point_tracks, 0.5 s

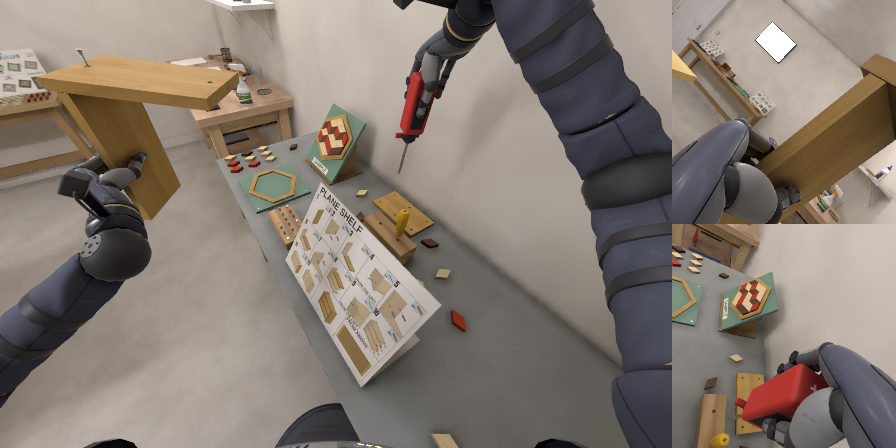R 165 -235 477, -1 68 73, -4 -73 68, 35, tips 17 25 124, 27 74 126, 5 76 125, -12 69 122, -28 71 109. L -383 -128 451, 11 -73 68, 98 19 5, 9, tips 15 -33 124, 20 -57 125, 5 -57 125, -11 -56 119, -26 -53 108. Base. Head 0 47. Camera 672, 0 -68 -73
0: (437.6, 27.3, 0.389)
1: (422.1, 110.3, 0.458)
2: (414.5, 99.2, 0.495)
3: (0.017, 0.025, 0.124)
4: (0.027, 0.074, 0.126)
5: (0.005, 0.076, 0.125)
6: (-0.012, 0.069, 0.122)
7: (-0.028, 0.071, 0.109)
10: (77.8, 196.1, 0.369)
11: (139.0, 156.2, 0.452)
12: (123.1, 153.0, 0.450)
13: (0.015, -0.033, 0.124)
14: (0.020, -0.057, 0.125)
15: (0.005, -0.057, 0.125)
16: (-0.011, -0.056, 0.119)
17: (-0.026, -0.053, 0.108)
base: (0.000, 0.000, 0.000)
head: (0.000, 0.821)

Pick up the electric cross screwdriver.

0: (438.2, 27.3, 0.388)
1: (421.5, 108.6, 0.463)
2: (416.1, 100.8, 0.489)
3: (0.026, 0.079, 0.091)
4: (0.020, 0.038, 0.111)
5: (0.005, 0.058, 0.119)
6: (-0.012, 0.066, 0.121)
10: (77.4, 195.7, 0.368)
11: (136.3, 155.1, 0.450)
12: (125.3, 152.9, 0.449)
13: (0.026, -0.086, 0.087)
14: (0.020, -0.032, 0.112)
15: (0.005, -0.043, 0.118)
16: (-0.011, -0.052, 0.117)
17: (-0.025, -0.048, 0.106)
base: (0.000, 0.000, -0.011)
